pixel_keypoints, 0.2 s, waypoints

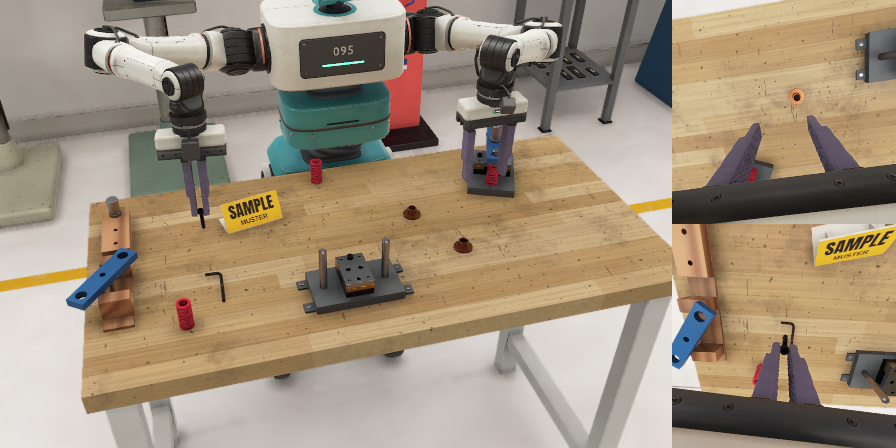R -271 -31 1410, 3 88 47, 99 -9 12, 12. L 308 -109 1467, 2 80 60, -97 16 -19, 68. Base. Camera 976, -1 -80 -59

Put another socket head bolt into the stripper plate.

R404397477407483477419478480 L652344500626425500665416500 B500500500
